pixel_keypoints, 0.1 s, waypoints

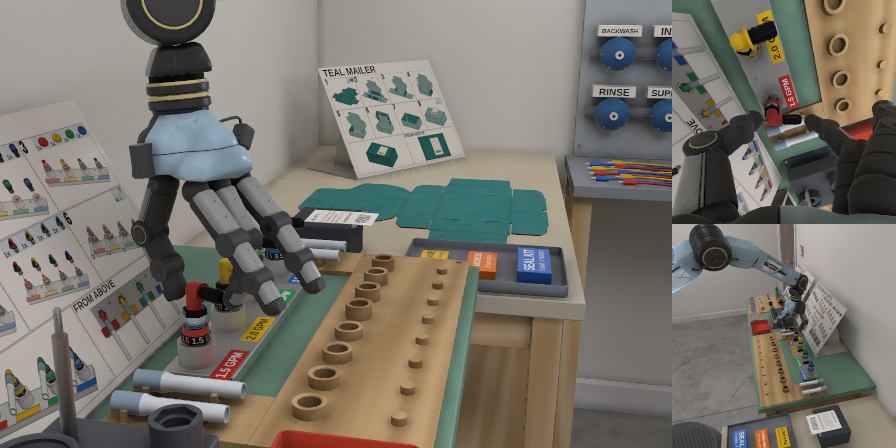R -135 61 798, 8 97 22, 83 6 -56, 57, tips 0 -42 176, 30 116 164, 0 39 178, -30 114 166. Camera 375, 0 -96 -28

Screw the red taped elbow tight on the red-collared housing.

R352414501339582502398593499t500500500i500508494m500501500r500509493
